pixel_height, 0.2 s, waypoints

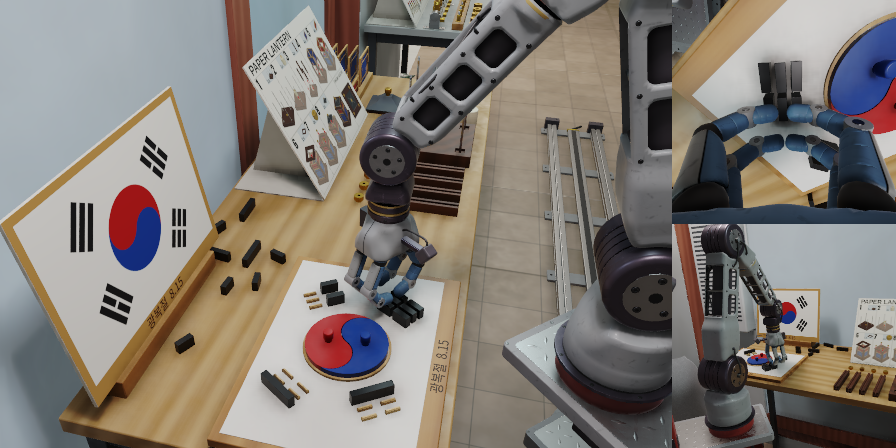R 76 632 733, 1 100 0, -76 0 -64, 8, tips 18 -13 131, 18 11 131, -18 9 130, -18 -8 130. Base. Camera 666, 0 57 82, 100 0 0

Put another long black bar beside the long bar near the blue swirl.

R383292034500500500508t500497499i500505499m500506500r500492500 B500500500
